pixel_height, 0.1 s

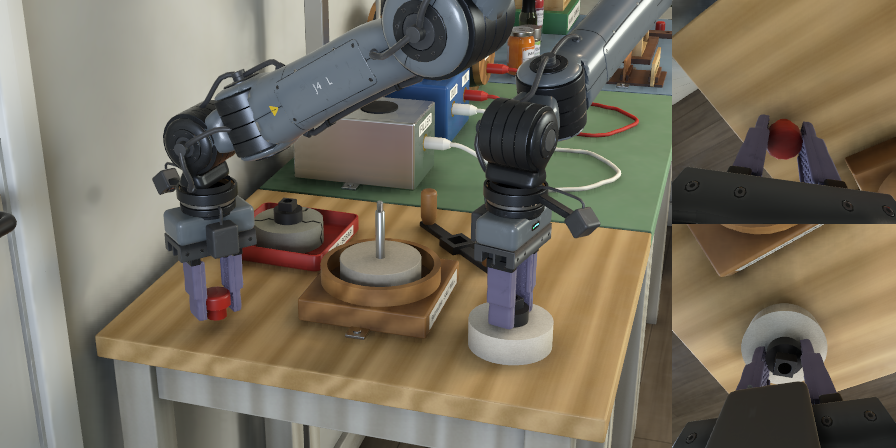R 183 600 1128, 0 100 0, 56 0 83, 37. L -159 614 1185, 0 100 0, 87 0 50, 33. Base. Camera 647, -1 40 92, 100 3 0

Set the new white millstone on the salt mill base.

R510290068500504500490 L214301033500500500467
